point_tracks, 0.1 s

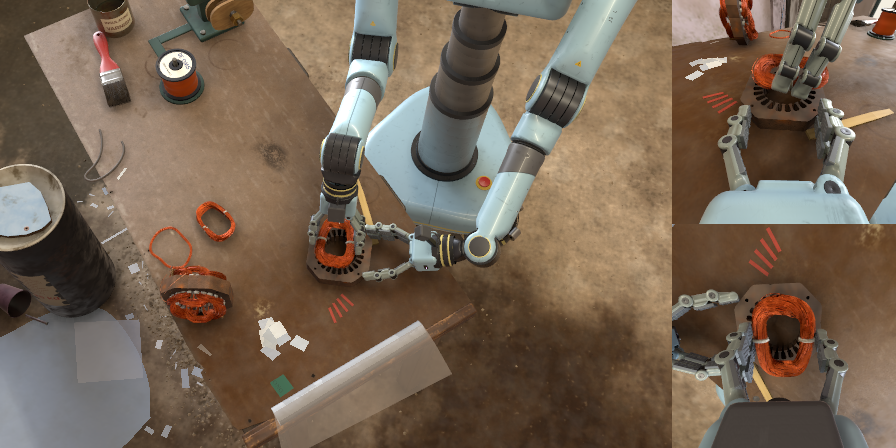R 0 37 1457, -5 70 71, -99 -12 5, 76. L 64 61 1474, -95 5 30, 9 -90 44, 80. Camera 1377, 1 -44 -90
0: (338.0, 197.9, 1.372)
1: (358.7, 244.2, 1.455)
2: (311.5, 238.6, 1.460)
10: (424.9, 250.3, 1.438)
11: (368.1, 230.6, 1.496)
12: (364.8, 275.7, 1.452)

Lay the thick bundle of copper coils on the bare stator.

0: (339.3, 200.8, 1.383)
1: (356.0, 246.2, 1.466)
2: (316.7, 241.5, 1.470)
10: (424.1, 250.2, 1.439)
11: (367.3, 231.0, 1.496)
12: (364.1, 275.4, 1.453)
